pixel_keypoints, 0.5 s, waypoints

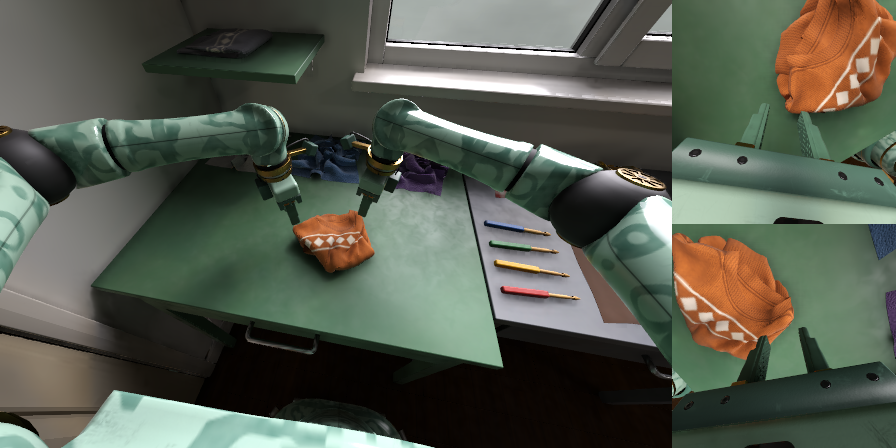R 73 -46 570, -14 59 80, 40 -70 59, 38. L -105 -27 553, 9 61 78, 45 68 -58, 38. Base. Head 8 52. Camera 1265, 0 -61 -79

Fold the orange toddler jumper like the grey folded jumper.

R536414521520482518527459518 L442429508464500502453475508 B500500500 E500499
